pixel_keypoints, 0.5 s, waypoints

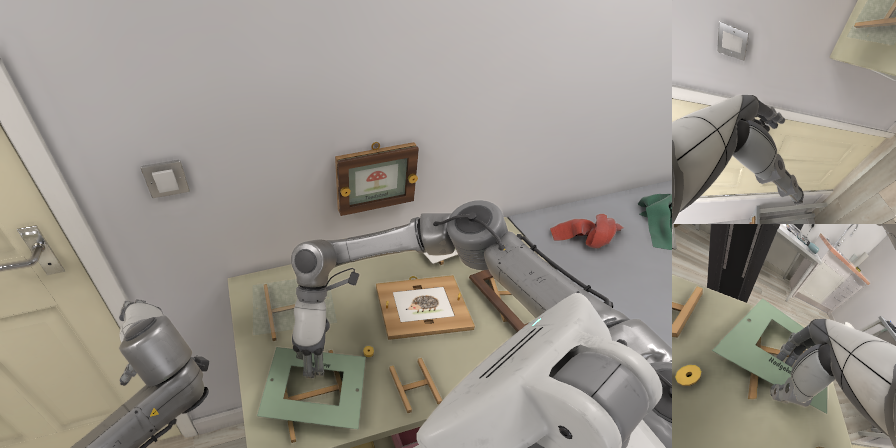R -39 298 975, 5 74 67, -16 66 -73, 38, tips 14 23 134, 26 77 136, 7 78 135, -11 46 61. L -381 234 834, -55 63 55, 18 73 -66, 104, tips 9 10 133, 25 -112 135, 7 -113 135, -11 -113 131. Base. Camera 898, -4 -76 -65

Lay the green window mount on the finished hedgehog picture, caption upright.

R483626497486663493487689504t500508499i500497499m500496499r500500500 L319634500295729500303640500t500500500i500500500m500500500r500500500 B500500500
